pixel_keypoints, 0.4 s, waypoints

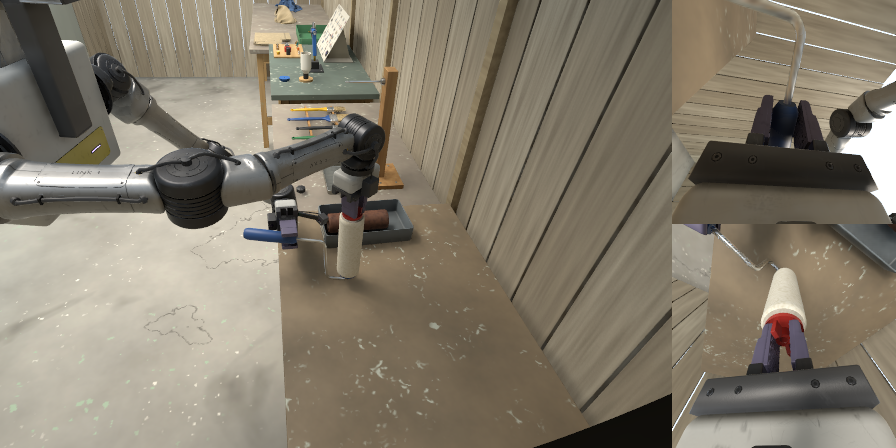R 39 -36 869, -5 77 63, 67 -44 59, 16. L -113 36 951, 19 60 -78, 5 -80 -60, 28. Base. Camera 753, 4 -78 -62

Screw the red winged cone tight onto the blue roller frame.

R521405501512475514521475488 L448479499453515508453525491 B500500500
